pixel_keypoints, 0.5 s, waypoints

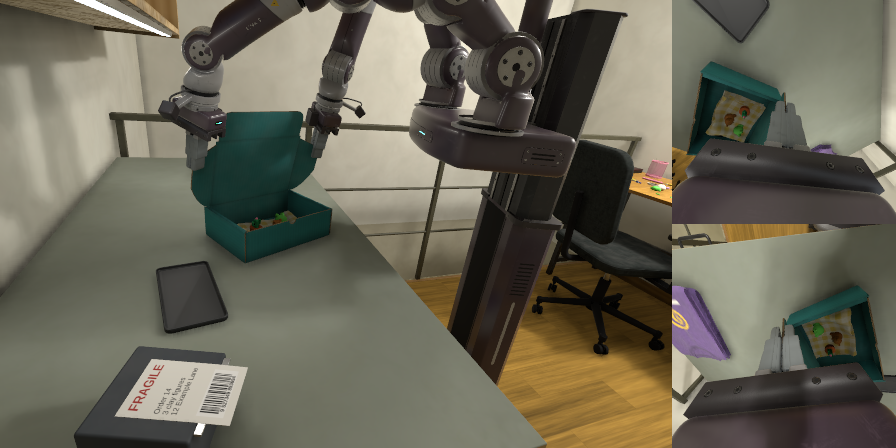R -55 -197 979, -27 79 56, 38 62 -69, 6. L -292 -128 745, -28 79 55, -84 -48 24, 2. Base. Camera 413, 9 -91 -40

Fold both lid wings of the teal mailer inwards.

R487339449478404451474406454 L393335516383416505391416524 B500500500
